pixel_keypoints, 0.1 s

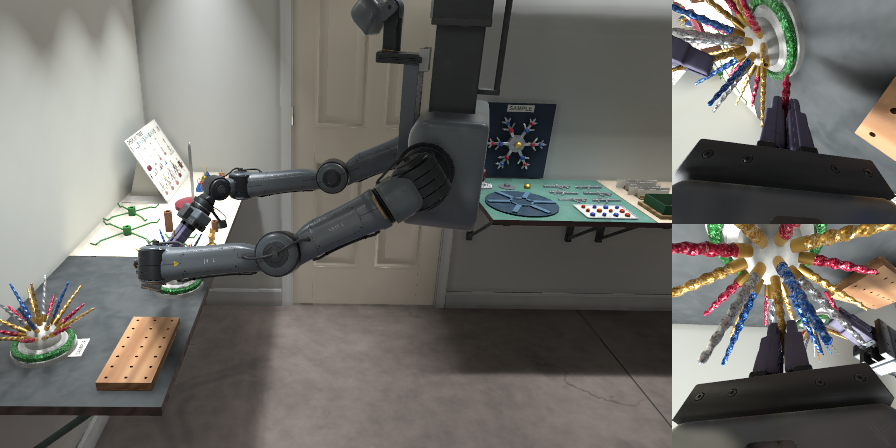R -476 58 1605, -57 80 -17, 66 31 -69, 10. L -489 149 1490, -30 28 91, -19 92 -35, 8. Base. Camera 1594, 3 -92 -39

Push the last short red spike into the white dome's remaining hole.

R363480500337527498340532502 L319567508320581511322572508 B500500500
